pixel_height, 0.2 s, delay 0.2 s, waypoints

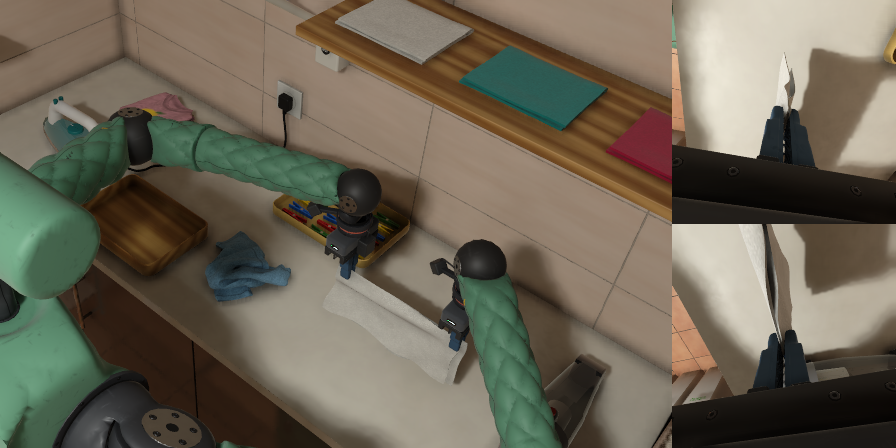R 324 1148 934, 0 100 0, 63 0 78, 4. L 120 1147 1101, 0 100 0, 63 0 78, 4. Base. Camera 1340, 6 68 73, 100 -8 0

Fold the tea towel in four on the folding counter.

R457341192500500500502 L346270192500500501496 B500500500
